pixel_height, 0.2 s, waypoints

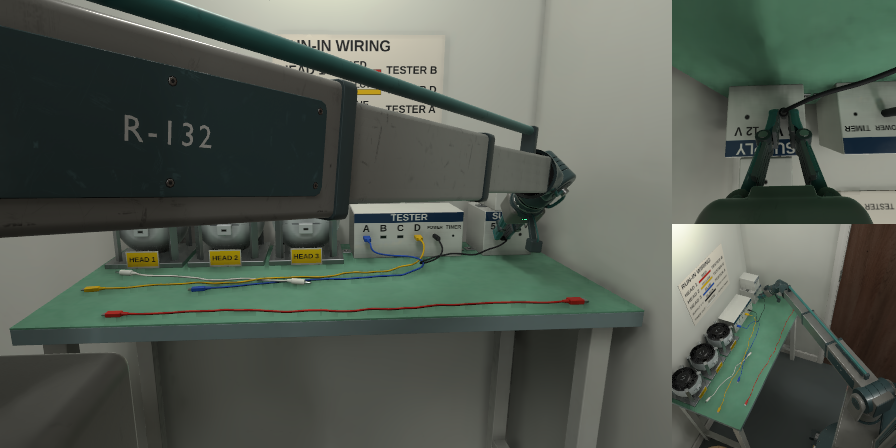R 383 248 1001, -4 66 75, -100 0 -6, 11. Base. Camera 313, 0 22 98, 100 1 0

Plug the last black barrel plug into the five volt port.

R500231065500500500489 B500500500
